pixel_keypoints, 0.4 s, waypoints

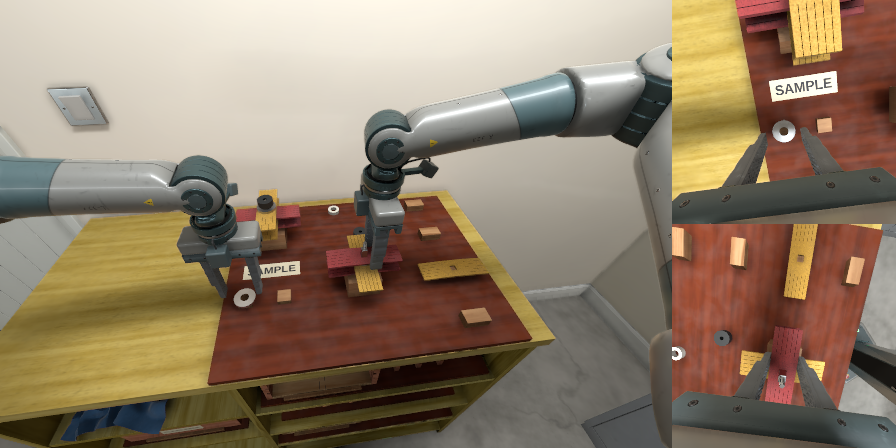R 79 63 591, 0 74 67, 13 67 -73, 47. L -200 135 579, 0 74 67, 99 -9 10, 62. Base. Camera 558, 0 -74 -67

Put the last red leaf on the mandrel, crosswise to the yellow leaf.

R541479500531523508540565493 L390537500424591500385597500 B500500500
